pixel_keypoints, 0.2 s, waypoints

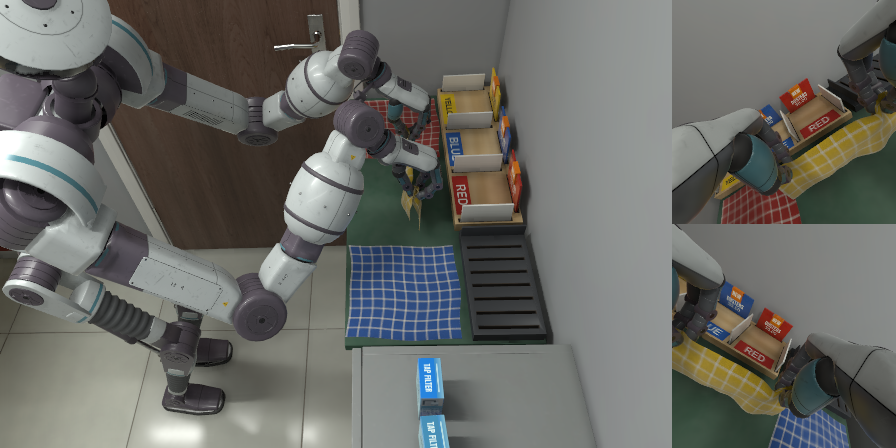R 181 -82 1302, 9 62 78, 100 -2 -10, 0, tips 17 51 151, 30 65 155, 6 71 152. L 183 -228 1421, 8 62 78, -100 2 8, 0, tips 22 -48 152, 31 -66 154, 6 -63 153. Base. Camera 1125, -8 -62 -78

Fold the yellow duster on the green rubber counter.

R572391501567447501575447501t507518493i499483492m500499499 L567307500562363500570363500t502481493i498515494m500505497 B500500500
